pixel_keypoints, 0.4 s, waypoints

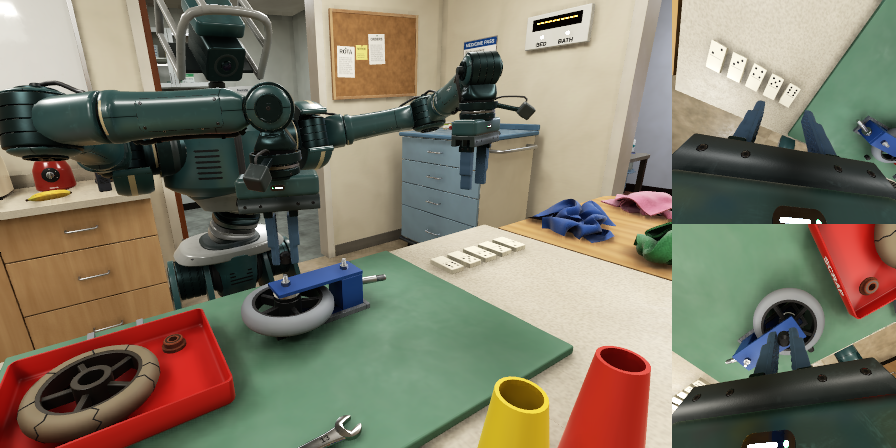R -75 46 550, 5 95 31, -99 8 -9, 16. L 278 -88 751, 5 95 31, -70 25 -66, 53. Base. Camera 360, -5 -95 -31

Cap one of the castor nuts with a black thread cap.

R440425545453537548441541538 L639342500 B500500500
